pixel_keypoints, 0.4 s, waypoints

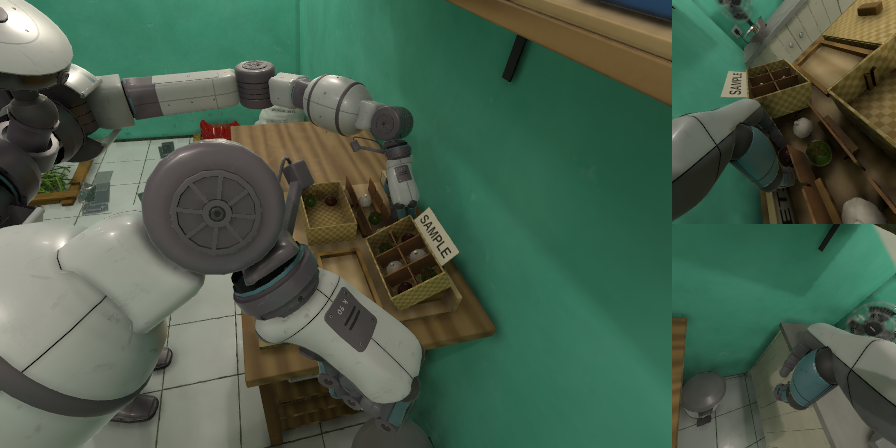R 21 175 368, -6 74 67, 89 35 -31, 4, tips 21 40 153, 24 76 154, 9 54 93. L 168 -6 939, 11 71 70, -23 -67 71, 24, tips 22 -28 153, 22 -89 154, 9 -54 93. Base. Camera 649, 6 -74 -67

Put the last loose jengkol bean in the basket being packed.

R533659500t500500500i500500500m500500500 L564444499561493492564501507t500495500i500504500m500500499 B500500500
